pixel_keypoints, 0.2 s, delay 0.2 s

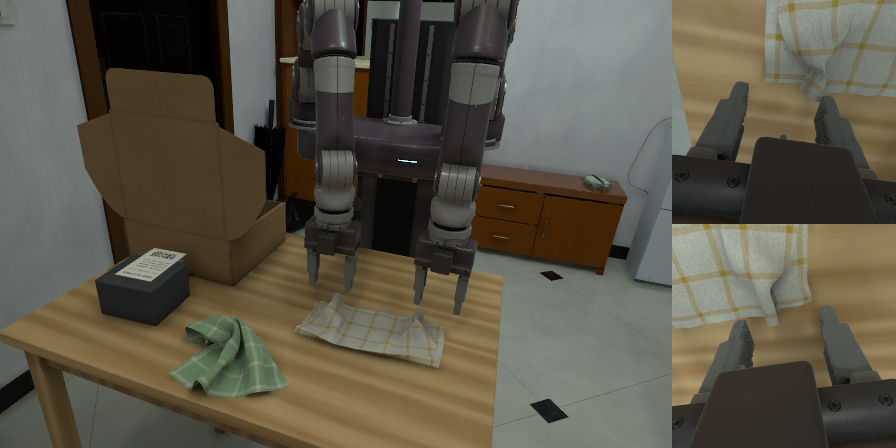R -9 108 867, -4 91 41, -96 -15 24, 60. L 184 138 814, -4 92 40, -92 -19 34, 60. Base. Camera 510, 4 -91 -41

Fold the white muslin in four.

R503462490520556487482544493 L623489481590575480636590482 B500500500
